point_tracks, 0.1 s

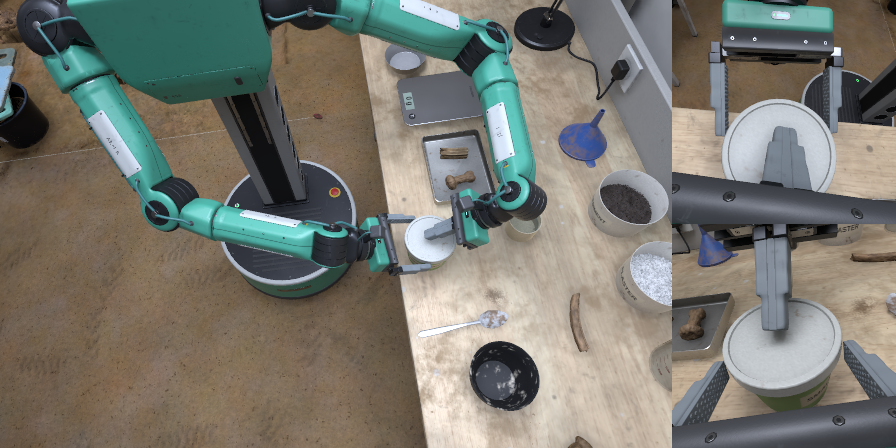R 180 42 1002, 92 -2 39, 20 87 -44, 110. L 207 22 974, -66 33 67, -1 -90 44, 0. Camera 1010, -10 -43 -90
0: (367.5, 243.7, 0.956)
1: (407.6, 216.7, 1.031)
2: (423.8, 268.6, 0.973)
10: (478.6, 213.9, 0.893)
11: (429.8, 228.9, 0.978)
12: (430.7, 237.3, 0.969)

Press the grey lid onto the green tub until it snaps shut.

0: (367.5, 243.6, 0.956)
1: (407.6, 216.7, 1.031)
2: (423.8, 268.5, 0.973)
10: (476.9, 215.7, 0.901)
11: (428.6, 230.5, 0.986)
12: (429.6, 238.8, 0.977)
